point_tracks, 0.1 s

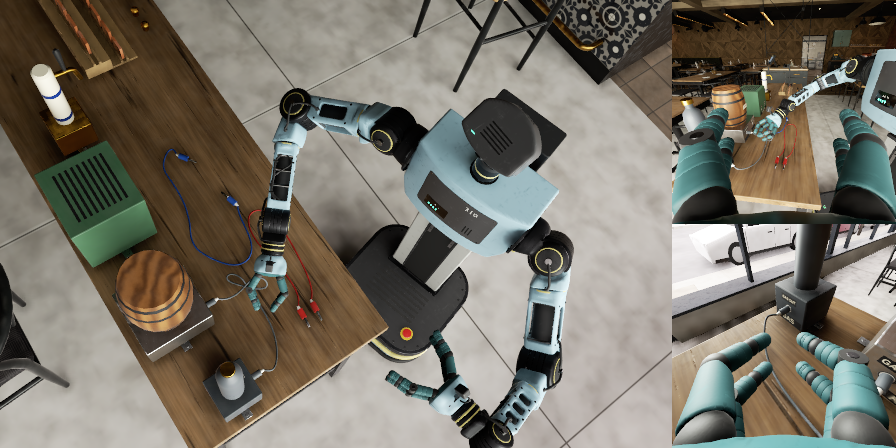R -184 210 1598, -13 99 6, -99 -13 -7, 26, tips 18 -21 131, 19 21 131, -19 21 131, -19 -21 131. L 167 284 1299, -66 -69 29, 75 -56 35, 112, tips 19 66 131, 19 -66 131, -19 -66 131, -19 66 131. Base. Camera 1683, 12 -39 -91
0: (270.4, 258.3, 1.590)
1: (273.4, 304.8, 1.599)
2: (255.8, 302.7, 1.596)
3: (0.018, -0.021, 0.131)
4: (0.019, 0.021, 0.131)
5: (-0.019, 0.021, 0.131)
6: (-0.019, -0.021, 0.131)
10: (454.5, 401.0, 1.264)
11: (435.4, 337.4, 1.323)
12: (391.8, 377.1, 1.276)
13: (0.019, 0.066, 0.131)
14: (0.019, -0.066, 0.131)
15: (-0.019, -0.066, 0.131)
16: (-0.019, 0.066, 0.131)
base: (0.000, 0.000, 0.000)

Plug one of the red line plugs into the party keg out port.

0: (271.7, 258.1, 1.591)
1: (282.3, 302.5, 1.611)
2: (264.7, 303.7, 1.604)
3: (0.018, -0.020, 0.131)
10: (454.7, 401.1, 1.265)
11: (435.6, 337.5, 1.323)
12: (392.0, 377.1, 1.276)
